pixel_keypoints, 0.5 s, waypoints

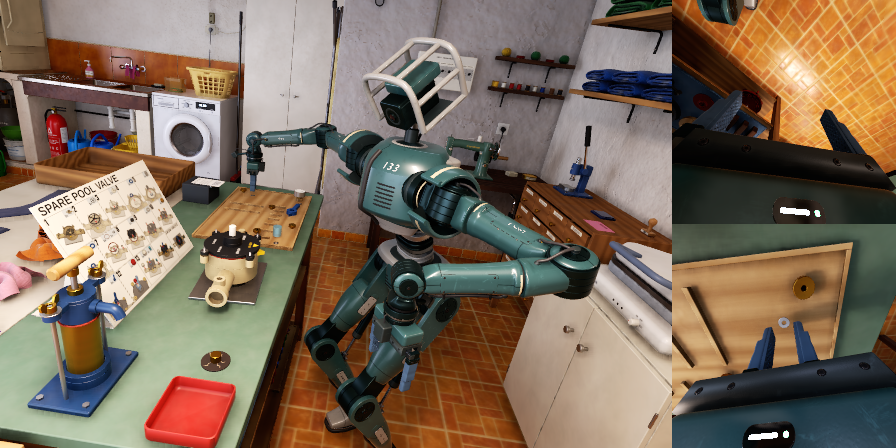R -358 -159 1754, -12 91 39, -6 -39 92, 27. L 111 295 854, -12 92 38, 43 40 -81, 110. Base. Camera 1437, 12 -92 -38

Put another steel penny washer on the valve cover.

R418413507416455507417450506 L562637500 B500500500
